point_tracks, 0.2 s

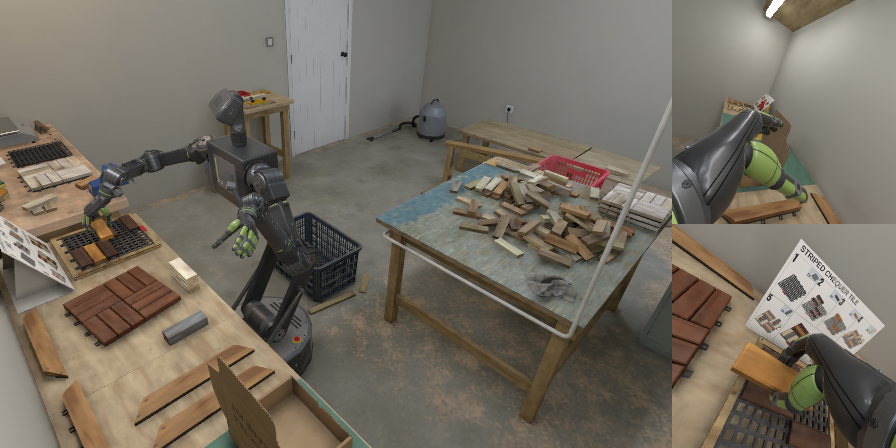R -962 16 1732, -1 85 53, -78 32 -54, 42, tips 14 18 124, 24 75 126, 6 75 125, -11 43 56, -22 42 51. L -318 67 1219, -54 70 -47, -70 -5 71, 96, tips 15 12 123, 21 -106 124, 4 -106 125, -13 -107 122, -28 -104 102. Base. Camera 1126, 1 -84 -54
0: (91.5, 201.2, 1.668)
1: (108.1, 224.4, 1.749)
2: (91.9, 229.3, 1.715)
3: (0.014, 0.018, 0.124)
4: (0.024, 0.075, 0.126)
5: (0.006, 0.075, 0.125)
6: (-0.011, 0.043, 0.056)
7: (-0.022, 0.042, 0.051)
10: (251.0, 217.3, 1.276)
11: (214.8, 244.3, 1.260)
12: (235.5, 248.1, 1.178)
13: (0.015, 0.012, 0.123)
14: (0.021, -0.106, 0.124)
15: (0.004, -0.106, 0.125)
16: (-0.013, -0.107, 0.122)
17: (-0.028, -0.104, 0.102)
base: (0.000, 0.000, 0.000)

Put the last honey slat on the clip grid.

0: (92.4, 195.3, 1.679)
1: (106.1, 219.4, 1.755)
2: (93.8, 222.8, 1.729)
3: (0.015, 0.038, 0.121)
4: (0.023, 0.065, 0.124)
5: (0.006, 0.066, 0.123)
6: (-0.011, 0.044, 0.056)
7: (-0.021, 0.041, 0.052)
10: (251.0, 217.3, 1.275)
11: (214.8, 244.4, 1.260)
12: (235.6, 248.2, 1.177)
